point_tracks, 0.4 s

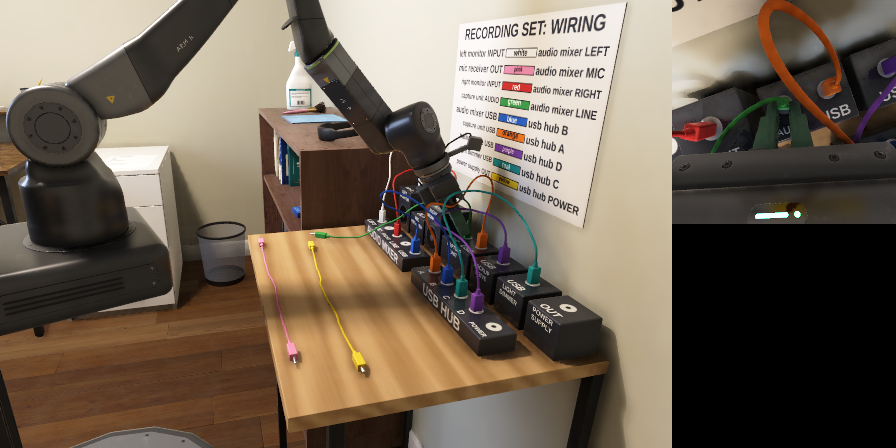R 248 7 912, 48 83 29, -1 33 -94, 11. Base. Camera 1153, 0 -94 -34
0: (435.6, 173.9, 0.877)
1: (459.1, 223.9, 0.926)
2: (462.9, 229.2, 0.897)
base: (0.000, 0.000, 0.000)

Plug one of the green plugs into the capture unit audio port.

0: (435.1, 173.8, 0.877)
1: (457.7, 222.8, 0.932)
2: (463.0, 230.2, 0.891)
